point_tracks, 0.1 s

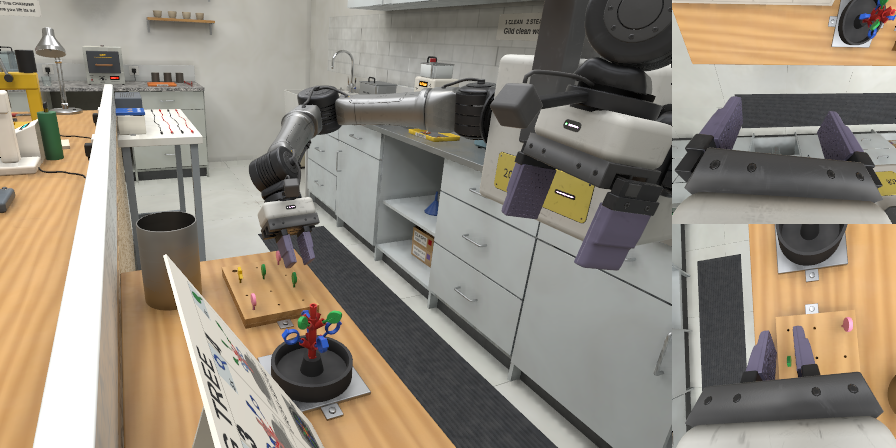R -66 60 830, 28 92 -27, -88 14 -45, 24. L 197 2 414, -21 91 36, -24 -41 88, 94. Camera 1306, 4 -93 -37
0: (280.9, 195.3, 0.862)
1: (309.1, 254.3, 0.840)
2: (286.3, 258.7, 0.820)
10: (614.8, 88.6, 0.371)
11: (519.4, 202.1, 0.465)
12: (605.8, 255.5, 0.364)

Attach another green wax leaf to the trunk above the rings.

0: (279.6, 207.3, 0.895)
1: (305.8, 263.9, 0.864)
2: (283.0, 267.7, 0.846)
10: (615.3, 88.2, 0.370)
11: (519.7, 202.0, 0.464)
12: (606.4, 255.4, 0.363)
